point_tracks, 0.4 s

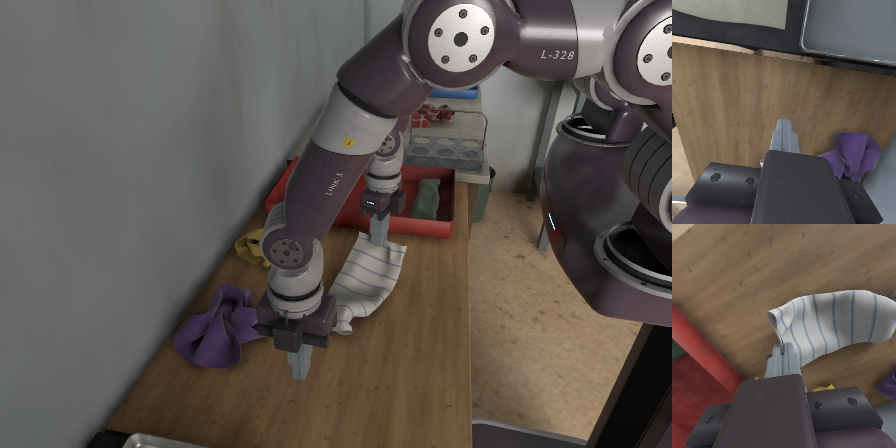R 89 29 977, 0 84 54, -49 47 -74, 4. L -50 200 663, 1 84 55, -96 -14 22, 0. Base. Camera 1419, -2 -84 -55
0: (381.0, 185.6, 0.913)
1: (380.0, 234.1, 0.985)
2: (375.3, 239.7, 0.968)
10: (295.3, 301.2, 0.598)
11: (293.0, 363.4, 0.665)
12: (306.5, 366.3, 0.661)
base: (0.000, 0.000, 0.000)

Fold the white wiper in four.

0: (383.4, 189.9, 0.941)
1: (383.3, 236.1, 1.016)
2: (378.1, 242.3, 0.997)
10: (295.4, 301.1, 0.598)
11: (293.1, 363.4, 0.665)
12: (306.6, 366.3, 0.661)
